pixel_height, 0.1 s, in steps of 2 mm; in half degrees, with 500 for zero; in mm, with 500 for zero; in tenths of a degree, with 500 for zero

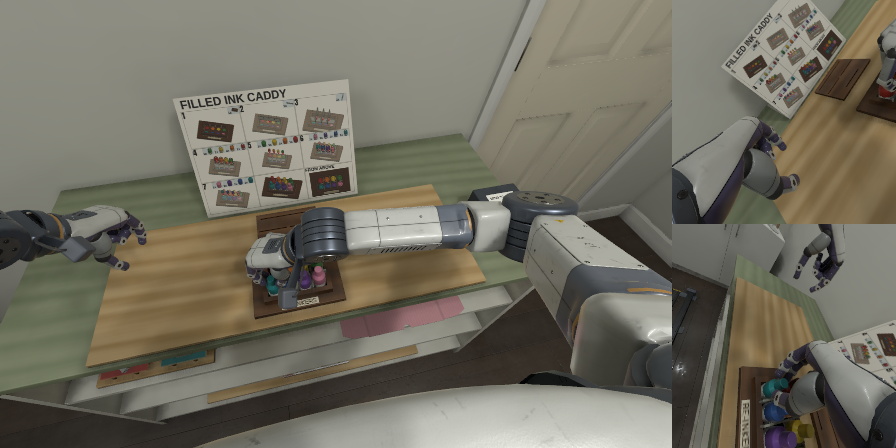R -132 561 282, -6 100 2, -95 -6 31, 17, tips 15 31 124, 24 62 125, 6 63 125, -10 42 59, -22 40 54. L -384 484 302, 0 100 0, -21 0 -98, 25, tips 15 -19 125, 15 -74 125, 6 -43 74, -10 -40 66, -22 -39 59. Base. Camera 1448, 0 80 60, 100 0 0

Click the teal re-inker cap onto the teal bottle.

R270279444500500500501t500499500i500501500r500500504l501499503 L131250482500500500499t500500500i500500500m500500500r500500500l500500500
